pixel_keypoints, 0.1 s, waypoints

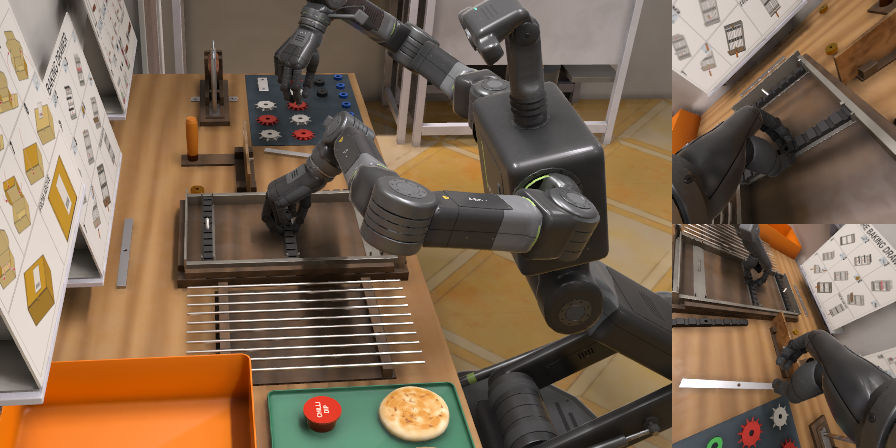R -75 -273 1956, -5 84 54, -55 43 -72, 21, tips 14 29 124, 24 64 125, 7 65 125, -10 41 66, -21 39 59. L -91 3 1730, -4 83 55, 99 -3 12, 12, tips 15 -33 125, 24 -60 125, 6 -60 125, -10 -43 56, -22 -42 51. Base. Camera 1803, 5 -84 -54

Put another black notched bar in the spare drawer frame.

R466227500468303499459310501t500500500l499500499 L452419500461501500440503499t500505500i500495500m500496500r500501501l500501501 B501500500
